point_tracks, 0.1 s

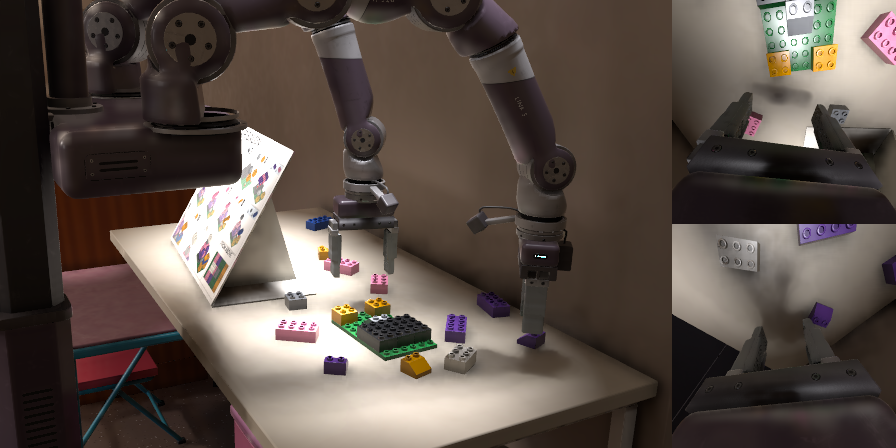R 284 135 1062, -2 96 27, 20 -26 94, 52. L 45 74 1250, -1 96 26, -98 5 -21, 84. Base. Camera 481, 2 -96 -27
0: (538.1, 236.5, 1.029)
1: (531.8, 325.3, 1.028)
2: (529.4, 306.4, 1.096)
10: (362.9, 197.7, 1.219)
11: (331.6, 267.8, 1.239)
12: (390.5, 264.3, 1.261)
base: (0.000, 0.000, 0.000)

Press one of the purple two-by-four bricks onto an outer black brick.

0: (524.4, 234.1, 1.045)
1: (518.6, 325.9, 1.029)
2: (516.3, 299.4, 1.126)
10: (365.0, 192.9, 1.257)
11: (334.4, 259.6, 1.286)
12: (393.1, 259.0, 1.291)
